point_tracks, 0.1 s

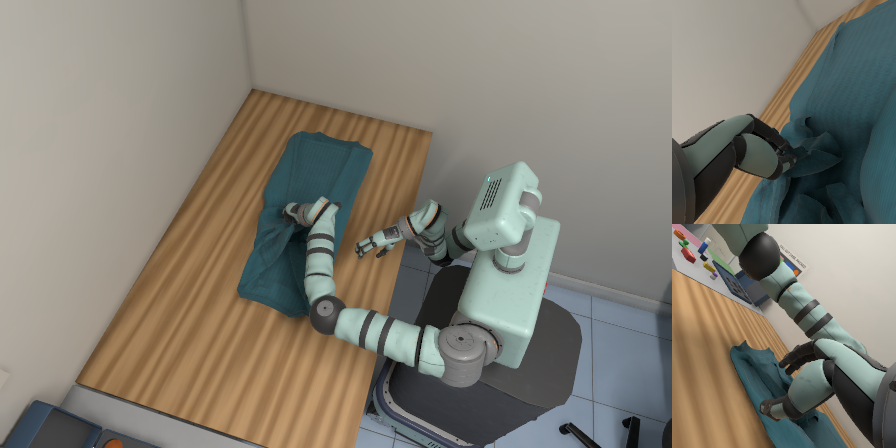R 94 85 1283, -41 57 71, -88 -7 -46, 48, tips 12 9 104, 18 70 105, 3 70 105. L -128 -6 1418, -14 49 86, 78 59 -21, 0, tips 14 -37 102, 17 -48 105, 3 -45 104. Base. Camera 2061, 5 -55 -83
0: (390.5, 229.4, 1.198)
1: (379.2, 254.1, 1.299)
2: (358.4, 253.3, 1.268)
3: (0.012, 0.009, 0.104)
4: (0.018, 0.070, 0.105)
5: (0.003, 0.070, 0.105)
10: (295.7, 199.9, 1.315)
11: (295.7, 222.8, 1.416)
12: (290.8, 219.0, 1.420)
13: (0.014, -0.037, 0.102)
14: (0.017, -0.048, 0.105)
15: (0.003, -0.045, 0.104)
base: (0.000, 0.000, 0.000)

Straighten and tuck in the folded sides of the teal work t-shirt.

0: (390.5, 229.6, 1.198)
1: (379.3, 254.3, 1.299)
2: (358.4, 253.5, 1.268)
5: (0.003, 0.069, 0.105)
10: (289.7, 197.7, 1.277)
11: (289.1, 220.6, 1.379)
12: (284.2, 216.5, 1.383)
13: (0.015, -0.050, 0.097)
14: (0.017, -0.035, 0.100)
15: (0.004, -0.042, 0.102)
